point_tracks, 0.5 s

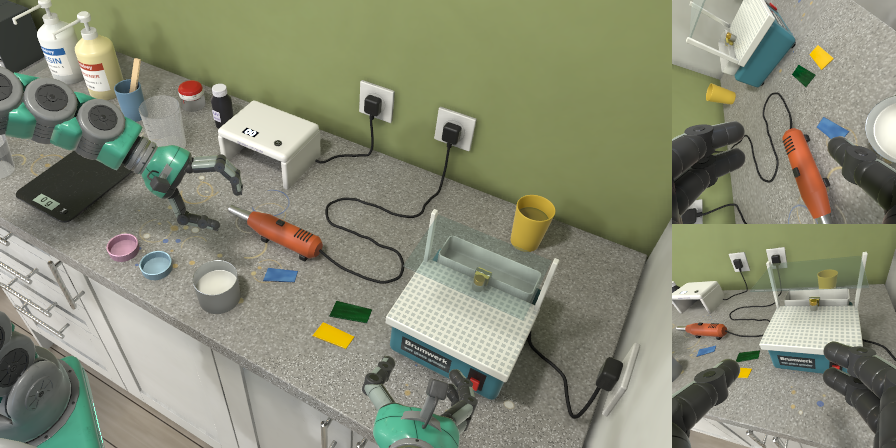R 108 193 762, 19 -35 92, 96 28 -9, 67, tips 0 -44 146, 12 39 147, -12 39 147. L -191 -33 1052, 81 49 33, -58 75 31, 64, tips 0 44 143, 12 -37 139, -12 -37 139. Camera 939, 0 -69 -73
0: (414.0, 440.9, 0.652)
1: (387.6, 365.8, 0.766)
2: (454.5, 386.6, 0.758)
3: (0.000, -0.044, 0.146)
4: (0.012, 0.039, 0.147)
5: (-0.012, 0.039, 0.147)
10: (162.9, 167.9, 1.013)
11: (212.4, 222.2, 1.065)
12: (237.9, 185.6, 1.038)
13: (0.000, 0.044, 0.143)
14: (0.012, -0.037, 0.139)
15: (-0.012, -0.037, 0.139)

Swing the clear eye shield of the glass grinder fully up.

0: (407.6, 391.4, 0.682)
1: (397.3, 338.2, 0.801)
2: (448.0, 357.8, 0.788)
3: (0.000, -0.037, 0.145)
4: (0.012, 0.034, 0.146)
5: (-0.012, 0.034, 0.146)
10: (175.9, 178.1, 1.000)
11: (221.1, 222.2, 1.083)
12: (244.3, 210.1, 1.038)
13: (0.000, 0.035, 0.139)
14: (0.012, -0.034, 0.138)
15: (-0.012, -0.034, 0.138)
